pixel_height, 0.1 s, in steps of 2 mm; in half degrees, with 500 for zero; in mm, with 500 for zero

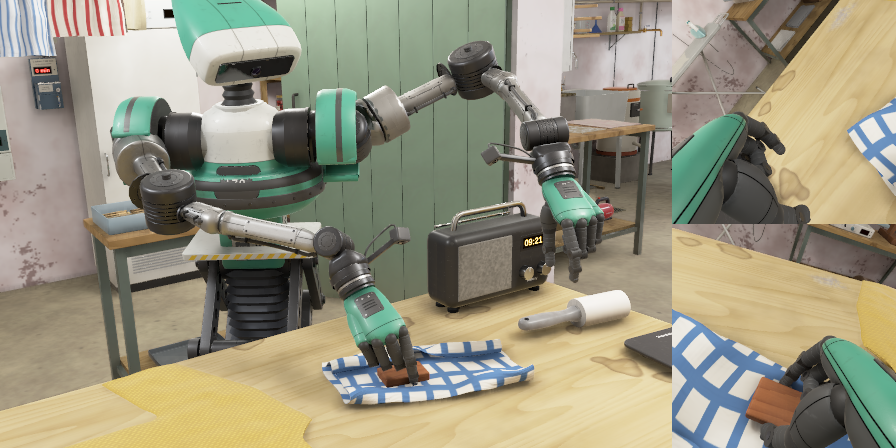R 87 489 969, 33 94 7, 25 -1 -97, 28, tips 15 15 124, 15 71 125, 6 45 63, -10 43 56, -22 41 51. L 341 359 1048, 0 100 1, -19 -1 98, 39, tips 15 -10 125, 15 -84 125, 6 -43 74, -10 -40 66, -21 -39 60. Camera 1396, -1 25 97, 100 4 0

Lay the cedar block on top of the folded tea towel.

R406370453500500500485t500511499i501490498m500500500r500500500l500500500 L561265519500500500499t500500500i500500500m500500500r500500499l500500499
